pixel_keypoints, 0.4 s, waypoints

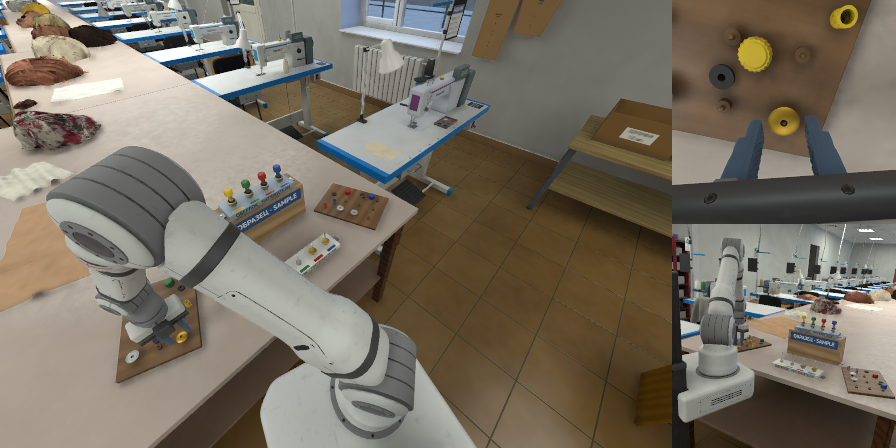R -422 292 665, 1 69 73, 71 -52 48, 36. Base. Camera 730, 0 -69 -73

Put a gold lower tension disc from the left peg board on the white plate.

R321638516 B500500500
